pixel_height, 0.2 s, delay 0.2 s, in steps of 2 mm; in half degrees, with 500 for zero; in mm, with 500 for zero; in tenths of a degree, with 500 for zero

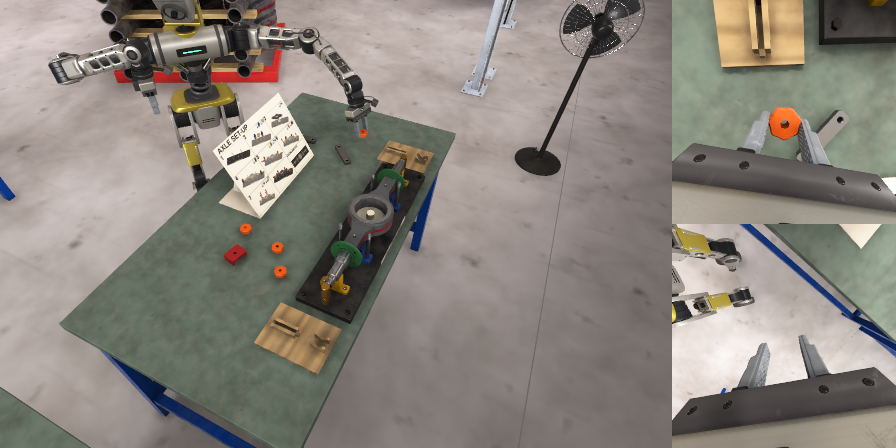R -656 817 1326, 0 100 0, 39 0 -92, 41. L 119 1026 1473, 22 96 -18, -66 1 -75, 39. Base. Camera 1933, 0 74 68, 100 -1 0

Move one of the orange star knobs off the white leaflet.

R154106558 L361143422498494499461 B500500500
